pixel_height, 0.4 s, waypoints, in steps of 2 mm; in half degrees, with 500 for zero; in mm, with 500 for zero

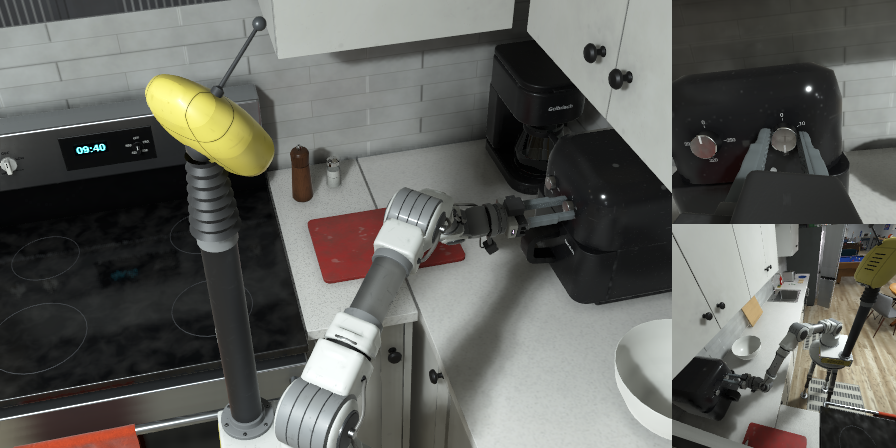R 433 1066 1356, 98 1 21, 20 19 -96, 31. Camera 2207, -2 63 78, 100 4 0

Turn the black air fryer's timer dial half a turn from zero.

R563207571503501501523
